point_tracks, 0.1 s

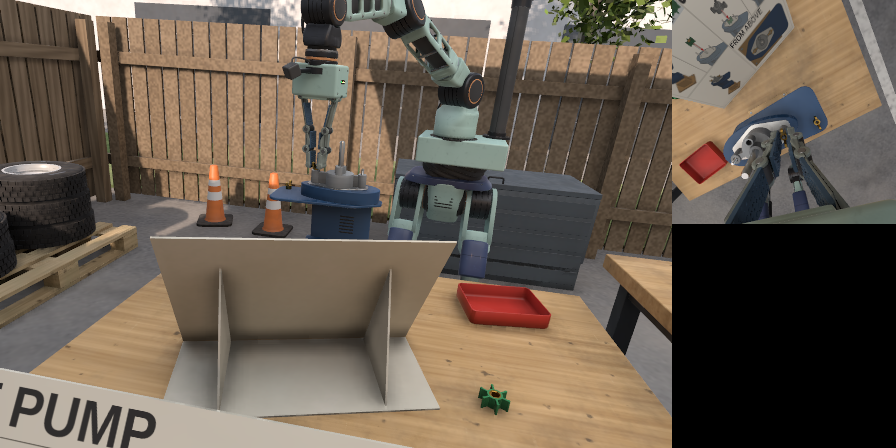R -40 -136 881, -7 94 33, -91 -19 36, 12. Base. Camera 479, 7 -94 -33
0: (318.5, 96.6, 0.841)
1: (322.4, 158.0, 0.875)
2: (308.6, 156.0, 0.886)
base: (0.000, 0.000, 0.000)

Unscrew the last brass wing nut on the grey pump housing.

0: (318.5, 96.5, 0.841)
1: (319.9, 157.5, 0.878)
2: (310.9, 156.3, 0.883)
